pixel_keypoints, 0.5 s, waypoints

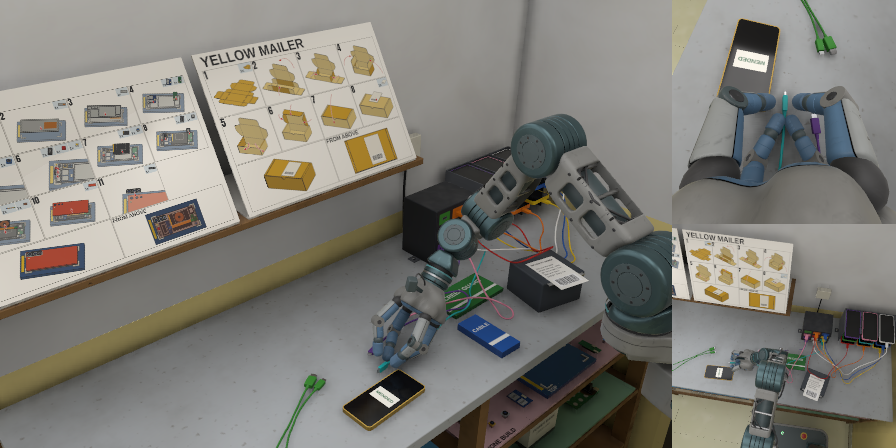R 109 255 1286, -51 86 -7, -26 -7 96, 23, tips 0 -28 157, 28 0 157, 0 14 158, -11 0 158. Base. Camera 854, -1 -88 -47

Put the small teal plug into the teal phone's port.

R585612499557696501551688496t500500500i501500500m500499499r501500499 B500500500
